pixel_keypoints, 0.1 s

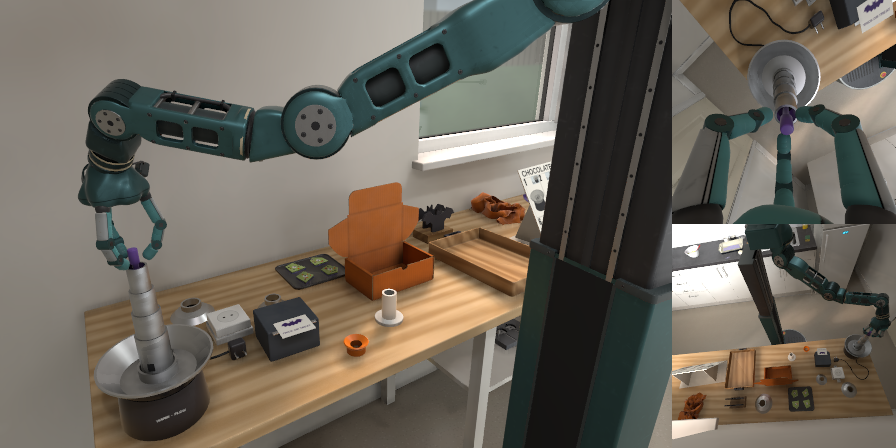R -336 50 700, 5 93 36, 83 16 -54, 32, tips 0 -24 152, 22 12 153, -21 12 152. Base. Camera 1387, -3 -93 -36

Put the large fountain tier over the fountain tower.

R276421491284524493305533488t500497500i502501500m497502500 B500500500
